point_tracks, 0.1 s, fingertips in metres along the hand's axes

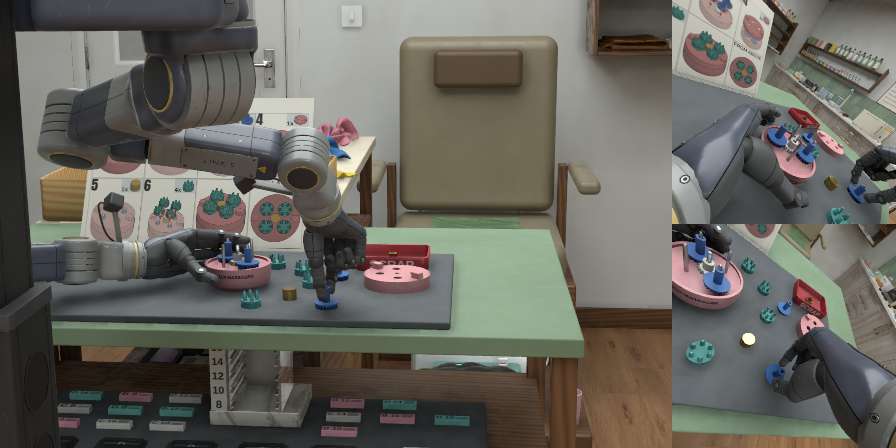R -14 93 1636, 1 98 22, 35 -21 92, 9, tips 15 29 125, 15 64 125, 7 43 74, -10 40 66, -22 39 60. L -166 58 1760, 94 29 -17, -27 38 -88, 96, tips 15 21 118, 21 -115 119, 4 -115 120, -12 -116 116, -28 -111 97. Base. Camera 485, -1 -98 -22
0: (324.1, 206.3, 1.610)
1: (321.8, 289.4, 1.622)
2: (329.0, 284.2, 1.649)
3 thumb: (0.015, 0.029, 0.125)
4 index: (0.015, 0.064, 0.125)
5 middle: (0.007, 0.043, 0.074)
6 ring: (-0.010, 0.040, 0.066)
7 little: (-0.022, 0.039, 0.060)
10: (159.1, 238.0, 1.780)
11: (215.5, 275.7, 1.709)
12: (242.0, 245.2, 1.811)
13 thumb: (0.015, 0.021, 0.118)
14 index: (0.021, -0.115, 0.119)
15 middle: (0.004, -0.115, 0.120)
16 ring: (-0.012, -0.116, 0.116)
17 little: (-0.028, -0.111, 0.097)
base: (0.000, 0.000, 0.000)

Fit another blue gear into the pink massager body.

0: (324.0, 206.2, 1.610)
1: (322.7, 288.7, 1.625)
2: (328.0, 284.8, 1.646)
3 thumb: (0.015, 0.034, 0.125)
4 index: (0.015, 0.060, 0.125)
5 middle: (0.007, 0.043, 0.073)
7 little: (-0.021, 0.039, 0.060)
10: (159.1, 238.0, 1.780)
11: (215.5, 275.7, 1.709)
12: (241.9, 245.2, 1.811)
15 middle: (0.004, -0.115, 0.121)
17 little: (-0.028, -0.112, 0.096)
